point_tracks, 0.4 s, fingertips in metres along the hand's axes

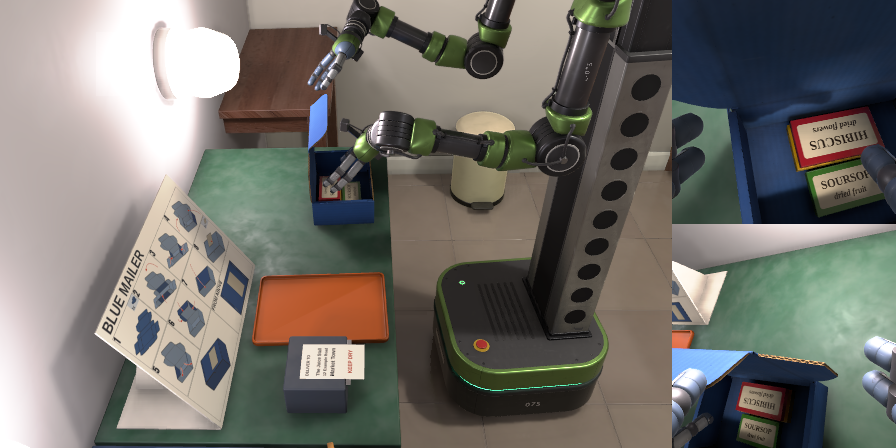R -40 -364 1548, -58 81 8, -24 -25 94, 100, tips 0 -59 146, 12 58 147, -12 58 147. L 7 -127 1436, -60 48 64, 28 -62 74, 100, tips 0 59 146, 12 -58 146, -12 -58 146. Base. Camera 953, -5 -77 -64
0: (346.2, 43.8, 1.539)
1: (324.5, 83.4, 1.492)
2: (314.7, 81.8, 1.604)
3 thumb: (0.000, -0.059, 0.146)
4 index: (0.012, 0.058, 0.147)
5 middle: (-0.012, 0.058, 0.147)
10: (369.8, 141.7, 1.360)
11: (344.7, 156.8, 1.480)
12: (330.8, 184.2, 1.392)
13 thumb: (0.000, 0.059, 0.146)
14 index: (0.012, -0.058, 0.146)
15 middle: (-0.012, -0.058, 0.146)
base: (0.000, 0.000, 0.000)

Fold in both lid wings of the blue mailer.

0: (339.4, 58.4, 1.590)
1: (322.8, 99.4, 1.559)
2: (304.1, 90.6, 1.617)
3 thumb: (0.000, -0.041, 0.146)
4 index: (0.012, 0.040, 0.147)
5 middle: (-0.012, 0.039, 0.147)
10: (353.0, 164.8, 1.253)
11: (330.6, 170.4, 1.370)
12: (308.0, 188.2, 1.320)
13 thumb: (0.000, 0.039, 0.146)
14 index: (0.012, -0.039, 0.147)
15 middle: (-0.012, -0.039, 0.147)
